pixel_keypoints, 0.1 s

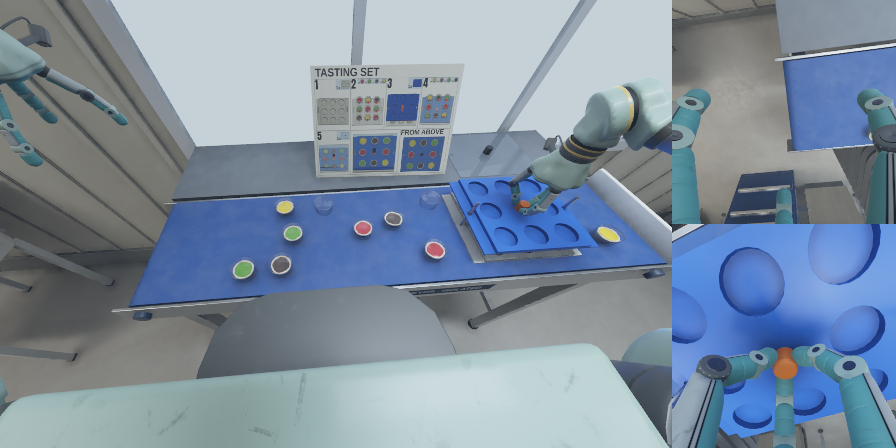R 469 -49 560, 0 58 81, 69 59 -42, 16, tips 0 -15 145, 15 9 146, -14 9 147. L -495 -175 414, 0 58 81, 89 -38 27, 142, tips 0 82 147, 71 -41 147, -71 -41 147. Base. Camera 507, 0 -58 -81

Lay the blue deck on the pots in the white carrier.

R720419517677469512688479518t500521488i468486477m532485477 L153241499283342499178376500 B500500500
